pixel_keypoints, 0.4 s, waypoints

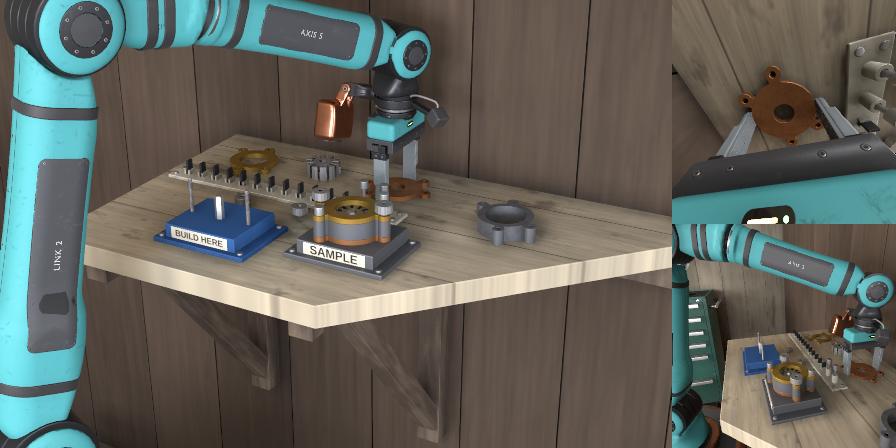R 97 -65 1811, 2 91 42, -51 37 -78, 84. Camera 712, -2 -91 -42

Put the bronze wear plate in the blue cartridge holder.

R553280483566375481539402486
